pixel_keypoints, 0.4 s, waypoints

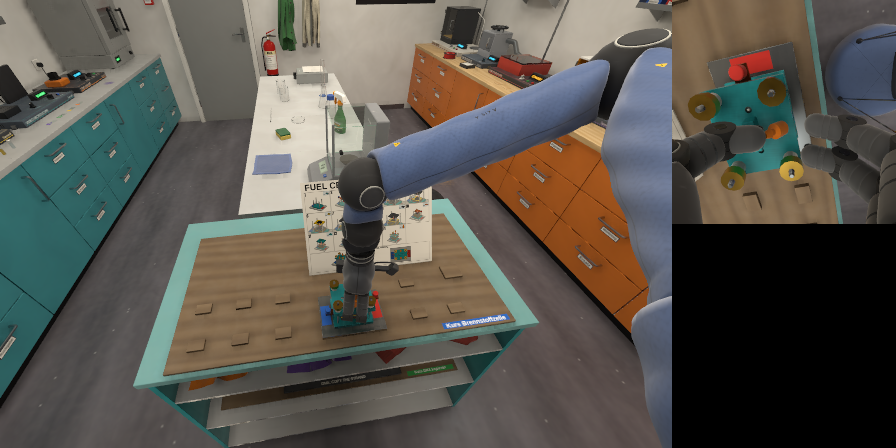R 51 198 719, 0 73 68, -13 68 -72, 32, tips 0 -28 159, 15 27 160, -15 27 160. Base. Head -4 42. Camera 760, 0 -74 -67

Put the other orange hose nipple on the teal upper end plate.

R521572494520600498518632490t500500500i500500501m500499500 B500500500 E499500
